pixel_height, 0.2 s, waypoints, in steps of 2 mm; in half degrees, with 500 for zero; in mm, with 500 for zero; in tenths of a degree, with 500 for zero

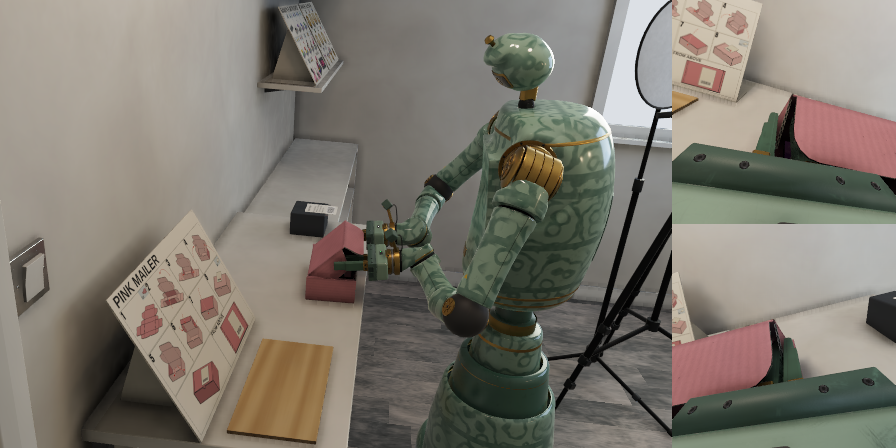R 57 648 1534, -99 12 6, 7 3 100, 2. L 52 648 1354, -99 13 4, 3 -3 100, 18. Base. Camera 1551, 3 37 93, 100 -7 0

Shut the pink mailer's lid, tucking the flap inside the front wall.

R339235451500500499498 L350262453499500500500 B500500500
